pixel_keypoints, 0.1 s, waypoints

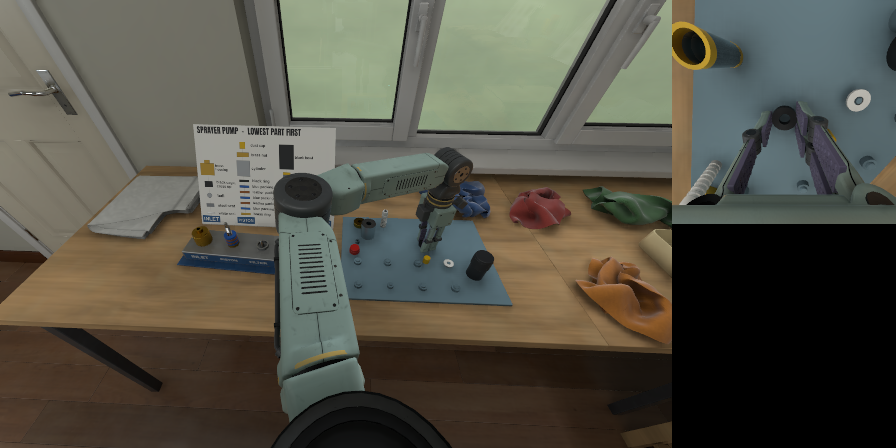R 258 49 764, 0 72 69, 27 67 -70, 29. Base. Camera 1320, 0 -72 -69

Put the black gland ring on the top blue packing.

R599472486584513483592527492 B500500500
